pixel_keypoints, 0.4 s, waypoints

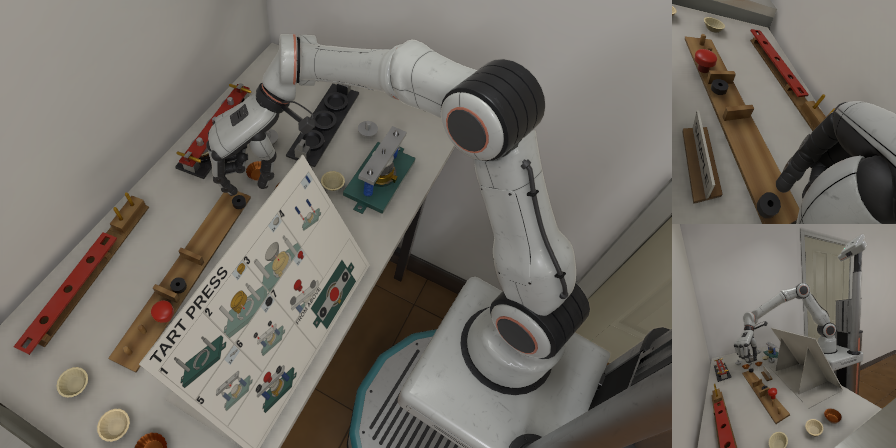R -188 -82 1108, 1 64 77, -96 22 -17, 25, tips 22 32 176, 22 95 178, 9 62 105, -14 57 93, -30 55 85. Base. Camera 973, 2 -53 -84

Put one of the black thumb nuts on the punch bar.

R393385514411447511393453511t500502500i499503500m500500501r500500501l501500500 B500500500
